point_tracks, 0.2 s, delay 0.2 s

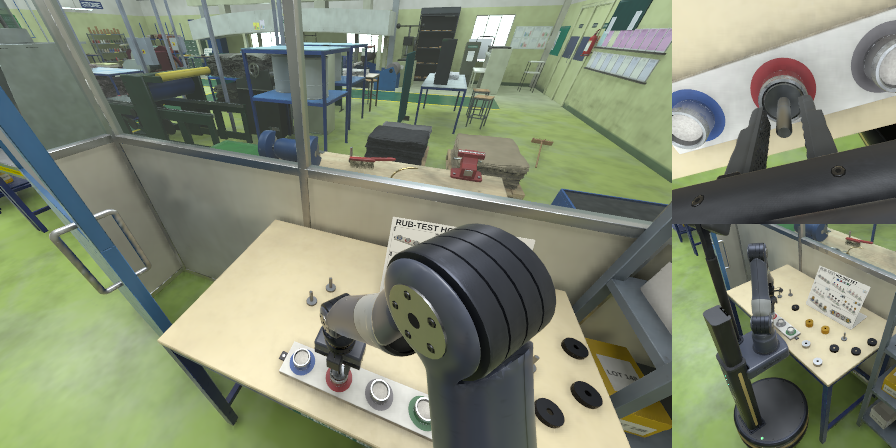R 10 361 634, 0 80 60, 93 22 -30, 28. Base. Camera 753, 0 -79 -61
0: (339.2, 340.5, 0.562)
1: (330.0, 361.3, 0.642)
2: (347.8, 368.8, 0.627)
base: (0.000, 0.000, 0.000)

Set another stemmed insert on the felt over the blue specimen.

0: (337.2, 321.1, 0.539)
1: (327.9, 345.1, 0.618)
2: (346.2, 352.5, 0.604)
